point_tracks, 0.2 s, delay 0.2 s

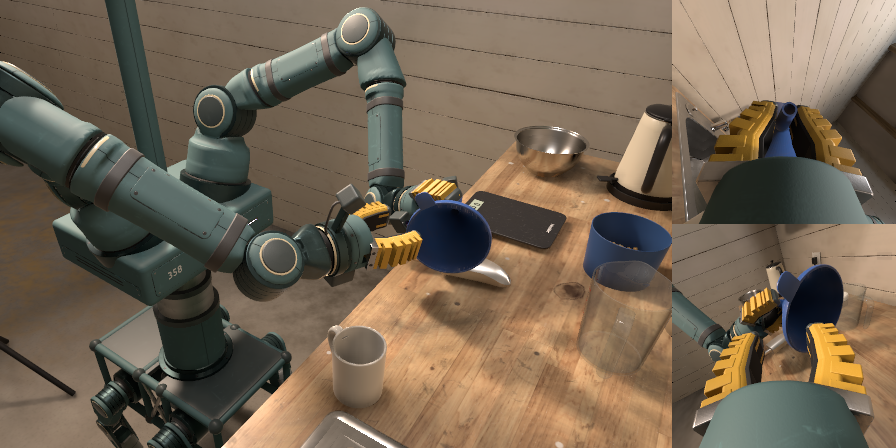R 81 8 711, 82 -21 53, 55 55 -62, 46. L 180 -26 785, 44 4 -90, -53 -80 -30, 12. Camera 644, 0 -84 -54
0: (320.9, 250.0, 0.647)
1: (379.5, 215.7, 0.731)
2: (409.3, 242.6, 0.690)
10: (408.7, 205.0, 0.892)
11: (448.9, 197.0, 0.780)
12: (458.7, 214.2, 0.789)

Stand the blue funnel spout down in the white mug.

0: (341.6, 244.3, 0.663)
1: (405.3, 218.4, 0.735)
2: (417.2, 228.5, 0.719)
10: (408.8, 205.0, 0.892)
11: (449.9, 198.5, 0.781)
12: (458.0, 212.7, 0.789)
